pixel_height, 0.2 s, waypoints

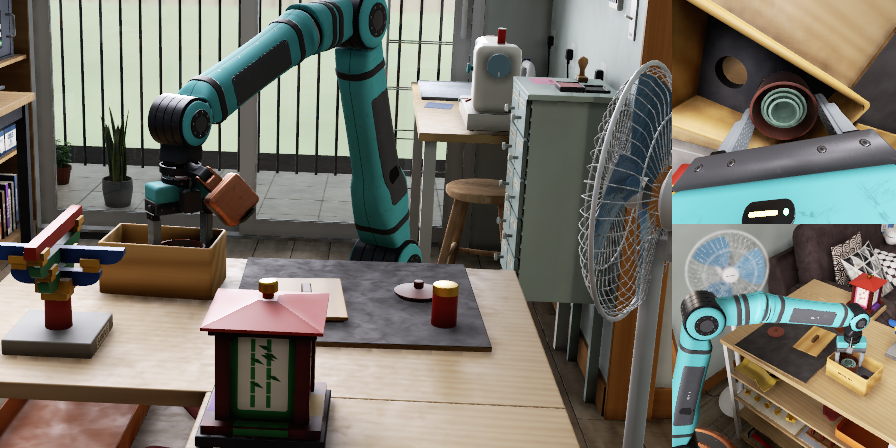R -246 548 1785, 0 100 0, 82 0 58, 82. Camera 613, 1 27 96, 100 -3 0

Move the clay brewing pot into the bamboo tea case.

R180256054500500500490
